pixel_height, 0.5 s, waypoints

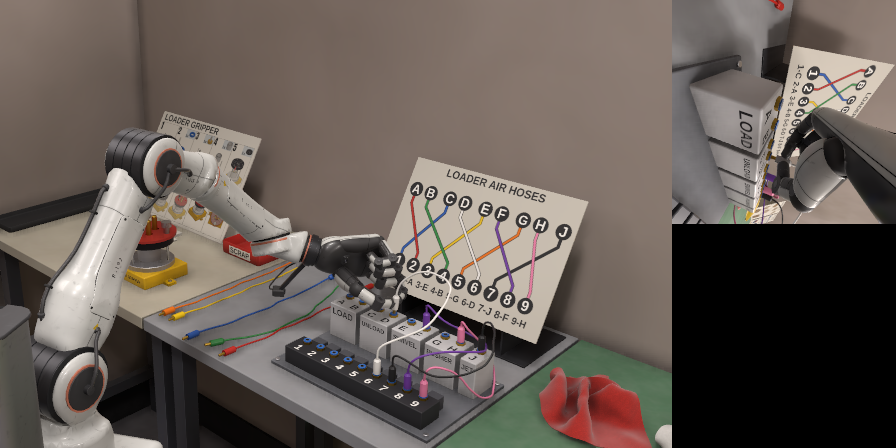R 142 773 1541, 70 40 -59, 65 0 76, 0, tips 25 54 153, 26 80 156, 9 64 89, -15 61 79, -31 59 72. Base. Camera 890, 1 36 93, 100 -2 0

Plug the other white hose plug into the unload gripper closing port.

R396307109504500497500t504523486i504480488m500499500r500500500l501500500 B500500500
